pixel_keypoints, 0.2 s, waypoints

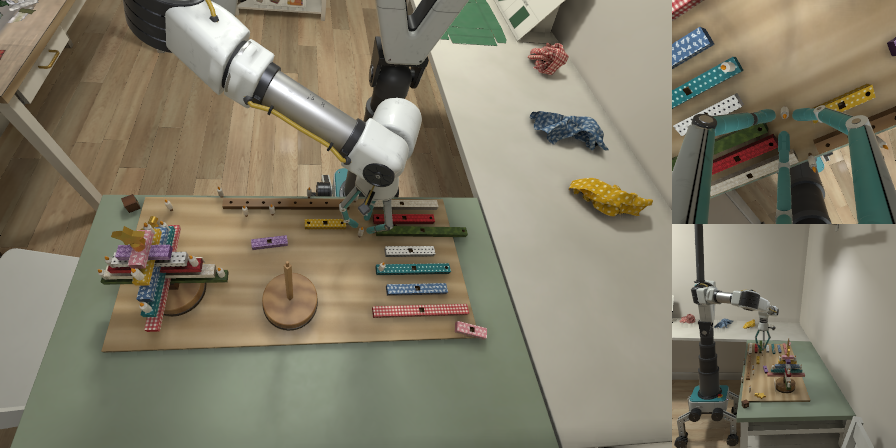R 66 -2 782, -9 51 85, -60 -71 36, 25, tips 0 -19 199, 16 10 200, -16 10 199. Base. Camera 740, 9 -51 -85

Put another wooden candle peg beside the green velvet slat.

R536454505532507506522490502t500500500i500500500m500500500 B500500500
